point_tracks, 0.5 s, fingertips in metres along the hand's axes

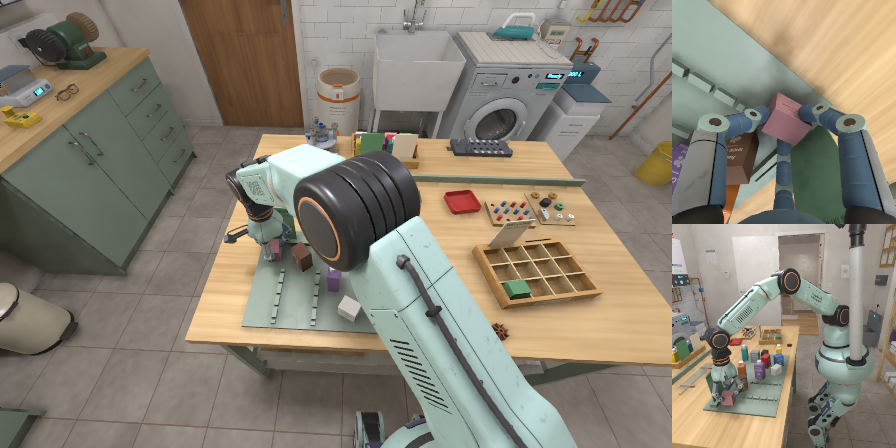R -179 67 751, 0 62 79, -8 -78 62, 38, tips 0 -27 145, 24 13 146, -23 13 146. Base. Camera 683, 0 -62 -78
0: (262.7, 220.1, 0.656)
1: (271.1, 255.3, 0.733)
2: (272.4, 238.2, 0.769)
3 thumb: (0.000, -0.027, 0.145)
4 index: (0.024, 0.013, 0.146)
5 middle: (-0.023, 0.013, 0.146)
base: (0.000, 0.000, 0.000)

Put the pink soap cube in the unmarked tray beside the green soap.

0: (255.5, 198.1, 0.594)
1: (265.8, 236.7, 0.675)
2: (267.0, 223.4, 0.702)
3 thumb: (0.000, -0.019, 0.143)
4 index: (0.012, 0.007, 0.141)
5 middle: (-0.012, 0.007, 0.141)
